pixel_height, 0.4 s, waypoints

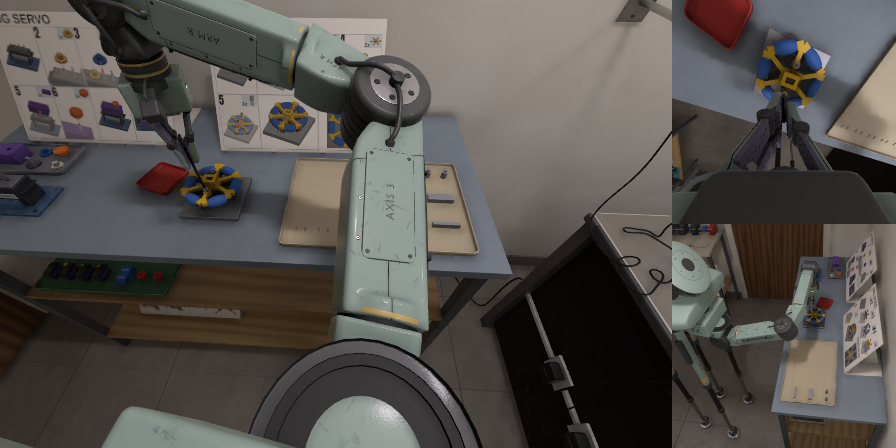R -276 342 436, 0 100 0, 95 0 30, 4. Base. Camera 489, 0 79 62, 100 0 0

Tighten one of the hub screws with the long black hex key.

R186155145500403500496 B500500500
